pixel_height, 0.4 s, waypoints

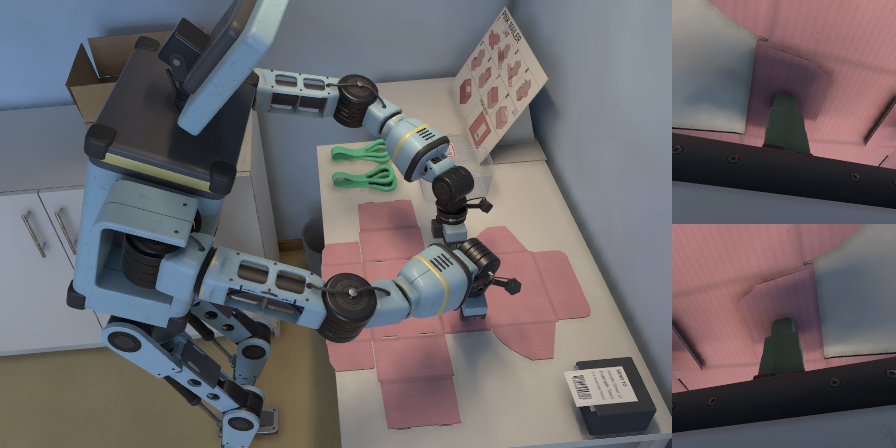R 225 1153 915, 0 99 15, 7 15 -99, 0. L 215 1152 1081, 2 99 -16, 8 -16 -98, 0. Base. Camera 1172, -4 69 73, 100 5 0

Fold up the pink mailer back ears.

R464313021498500500501 L450259020502500501501 B500500500
